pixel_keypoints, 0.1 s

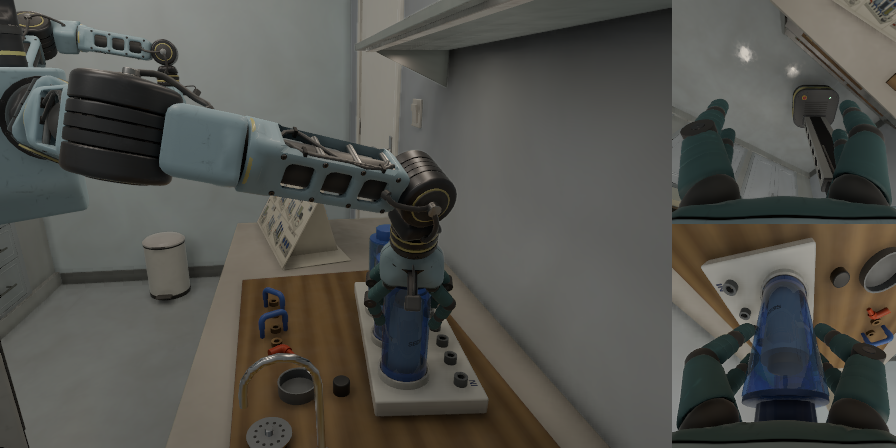R 105 126 632, 5 75 65, -99 -4 12, 60, tips 20 -37 130, 19 39 131, -19 39 131, -19 -38 131. L -467 -258 1243, 0 95 31, 67 23 -70, 112, tips 19 66 131, 19 -66 131, -19 -66 131, -19 66 131. Base. Camera 470, 0 -95 -32

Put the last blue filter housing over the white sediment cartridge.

R575540500599629500542623501t500497500i500503500m500502500r500497500 L334301500349369500330363500 B500500500
